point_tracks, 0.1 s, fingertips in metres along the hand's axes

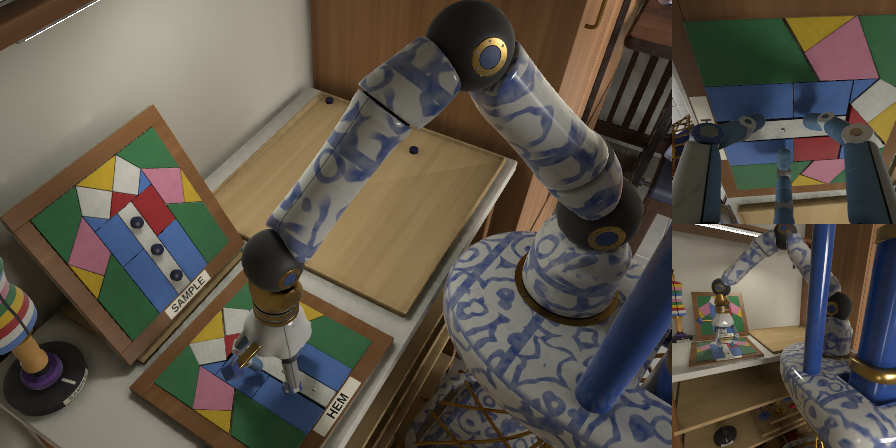R -84 212 899, -4 67 74, -42 -68 60, 50, tips 0 -33 146, 28 17 146, -28 16 147. Base. Camera 845, -1 -68 -73
0: (276.1, 320.6, 0.810)
1: (287.4, 385.2, 0.878)
2: (270.5, 346.4, 0.920)
3 thumb: (0.000, -0.033, 0.146)
4 index: (0.028, 0.017, 0.146)
5 middle: (-0.028, 0.016, 0.147)
base: (0.000, 0.000, 0.000)

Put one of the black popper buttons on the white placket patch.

0: (279.0, 311.7, 0.811)
1: (290.2, 377.3, 0.878)
2: (272.9, 338.2, 0.921)
3 thumb: (0.000, -0.034, 0.146)
4 index: (0.029, 0.016, 0.146)
5 middle: (-0.029, 0.016, 0.147)
